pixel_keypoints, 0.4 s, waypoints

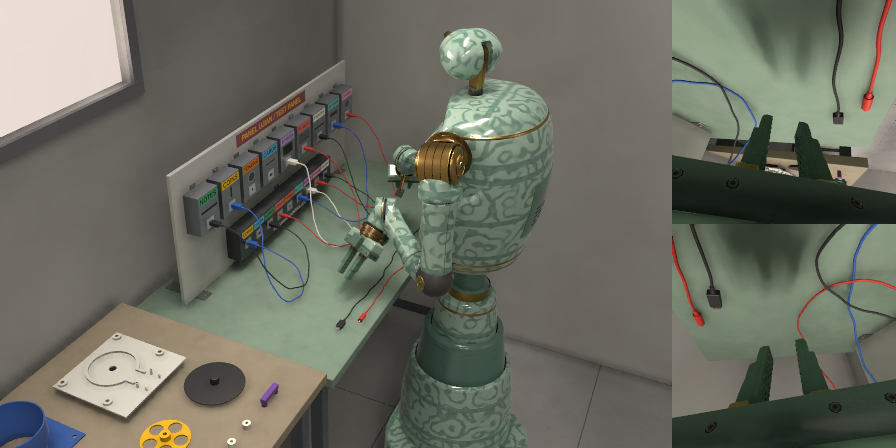R 228 -133 2499, 3 32 95, -100 -3 4, 26. L 28 138 2123, -54 84 8, 56 43 -70, 26. Base. Camera 1290, 0 -86 -51

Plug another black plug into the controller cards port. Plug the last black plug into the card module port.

R585440517596462512586460516 L519556465512621458500615450 B500500500
